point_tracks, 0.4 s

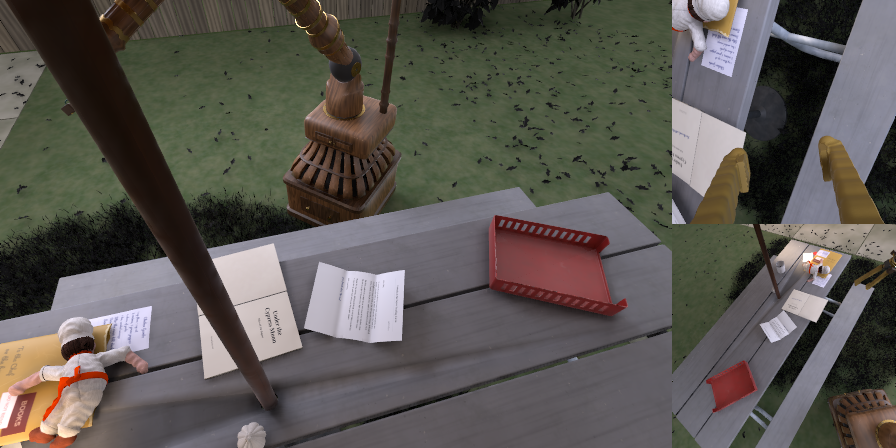R -577 -138 1044, 23 88 42, -61 -20 76, 83. Camera 932, 1 -64 -77
0: (120.8, 136.5, 0.994)
1: (143.8, 178.2, 1.005)
2: (137.1, 174.6, 1.084)

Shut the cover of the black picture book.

0: (157.6, 150.8, 1.034)
1: (173.5, 189.5, 1.023)
2: (172.6, 190.3, 1.091)
